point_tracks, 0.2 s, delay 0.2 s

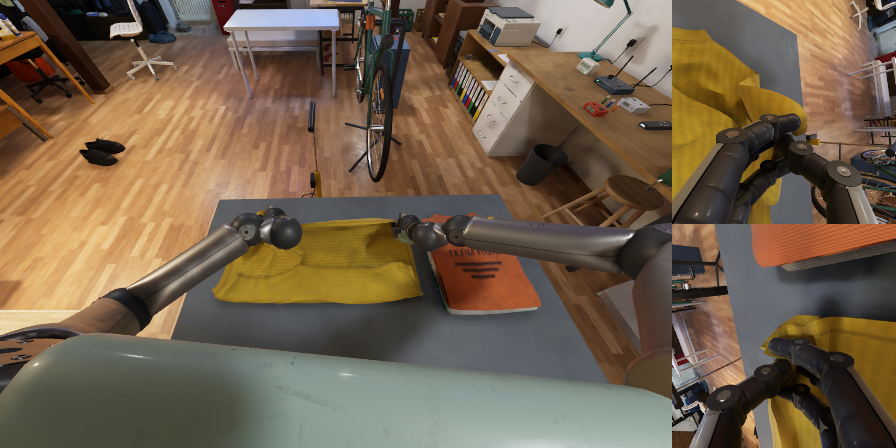R 229 5 821, -4 -12 99, 4 99 12, 0, tips 0 -2 143, 23 -4 143, 0 14 148, -23 -4 143. L -216 -15 729, -43 -15 89, 13 -99 -10, 0, tips 0 1 143, 23 5 143, 0 -14 149, -23 6 143. Base. Head 5 55. Camera 734, 0 -57 -82
0: (411.0, 229.1, 0.702)
1: (398.8, 221.5, 0.820)
2: (398.8, 227.0, 0.822)
3: (0.000, -0.002, 0.143)
4: (0.023, -0.004, 0.143)
5: (0.000, 0.014, 0.148)
6: (-0.023, -0.004, 0.143)
10: (274.6, 224.0, 0.622)
11: (267.4, 215.0, 0.728)
12: (266.7, 221.3, 0.730)
13: (0.000, 0.001, 0.143)
14: (0.023, 0.005, 0.143)
15: (0.000, -0.014, 0.149)
16: (-0.023, 0.006, 0.143)
base: (0.000, 0.000, 0.000)
head: (0.088, 0.958)

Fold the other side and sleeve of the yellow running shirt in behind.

0: (411.2, 237.1, 0.697)
1: (399.0, 225.2, 0.813)
2: (398.9, 230.7, 0.817)
3: (0.000, 0.010, 0.136)
4: (0.023, -0.004, 0.142)
5: (0.000, 0.000, 0.143)
6: (-0.023, -0.005, 0.143)
10: (278.3, 241.5, 0.628)
11: (267.4, 231.3, 0.729)
12: (268.0, 237.4, 0.733)
13: (0.000, -0.010, 0.136)
14: (0.023, 0.005, 0.142)
15: (0.000, 0.004, 0.143)
16: (-0.023, 0.006, 0.142)
